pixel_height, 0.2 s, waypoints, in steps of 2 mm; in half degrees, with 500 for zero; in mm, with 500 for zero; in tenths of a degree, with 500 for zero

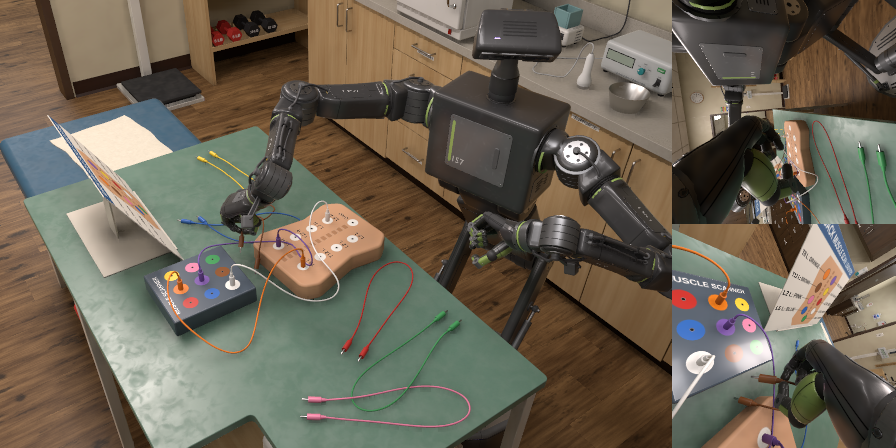R -205 977 1190, 9 97 21, -93 1 36, 0, tips 17 37 106, 19 52 108, 6 45 63, -10 42 56, -22 42 51. L 290 901 1035, -74 68 4, -5 1 -100, 12, tips 18 -28 106, 18 -66 107, 7 -44 74, -10 -41 66, -21 -39 60. Base. Camera 1989, 1 62 78, 100 -1 0

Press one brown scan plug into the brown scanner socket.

R239226516510475498501t501509496i502491495m500500500r500501500l501499501 L468253544500500500501t500500500i500500500m500500500r500500499l500500500
